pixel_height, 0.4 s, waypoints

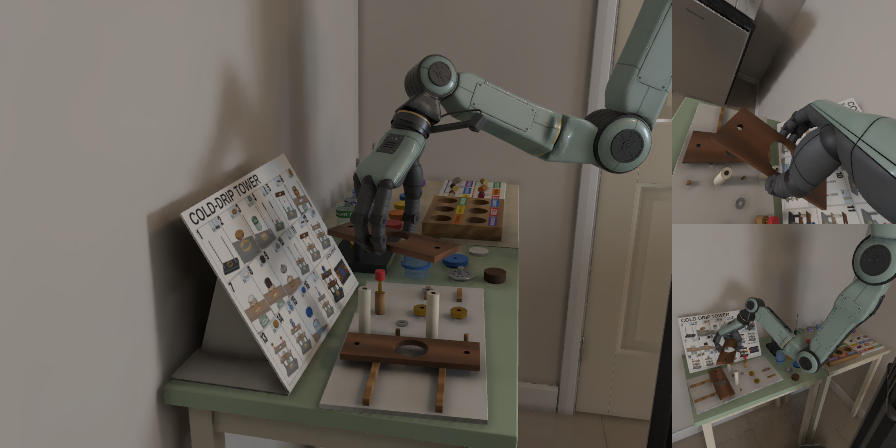R 84 339 1008, -1 100 0, -66 -1 -75, 68, tips 19 12 149, 31 100 150, 8 100 150, -13 51 67. Base. Camera 529, 0 30 95, 100 1 0

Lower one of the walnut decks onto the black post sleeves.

R381180244500540500485t501523498i499488499m499488498r500500500 B500500500
